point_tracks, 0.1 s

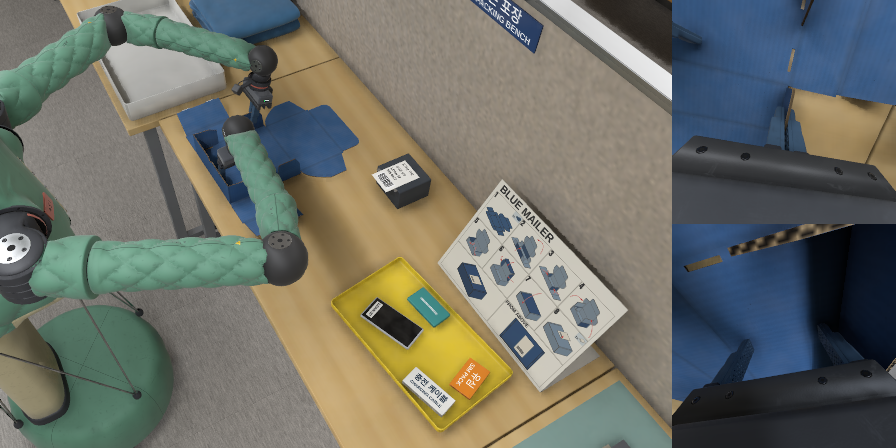R -294 -165 1892, -14 41 90, -85 41 -32, 90. L -261 -332 1980, -23 70 68, -52 -68 52, 2. Base. Camera 1421, 1 -61 -79
0: (237.3, 147.2, 1.784)
1: (253.6, 161.1, 1.910)
2: (220.3, 175.0, 1.874)
10: (257.4, 85.2, 1.898)
11: (250.3, 115.4, 1.985)
12: (253.5, 119.6, 1.974)
base: (0.000, 0.000, 0.000)

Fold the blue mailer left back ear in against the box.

0: (238.3, 150.4, 1.795)
1: (254.5, 164.2, 1.920)
2: (221.5, 178.1, 1.884)
10: (256.8, 85.2, 1.896)
11: (249.6, 115.0, 1.985)
12: (253.1, 119.6, 1.972)
